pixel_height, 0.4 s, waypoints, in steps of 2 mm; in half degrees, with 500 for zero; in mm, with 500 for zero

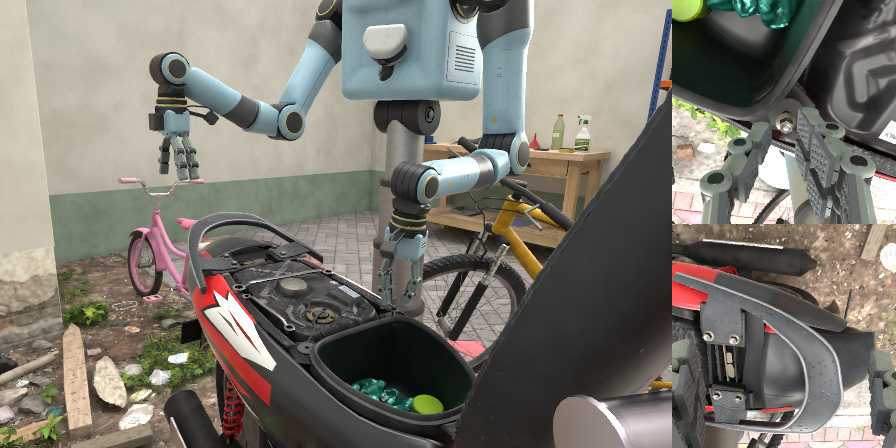R -357 131 1002, 0 100 0, -69 0 73, 104. L 125 329 798, -7 99 9, -87 -10 49, 19. Camera 1057, 1 22 97, 100 -3 0

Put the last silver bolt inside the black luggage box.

R175176463 L395304358500499500500
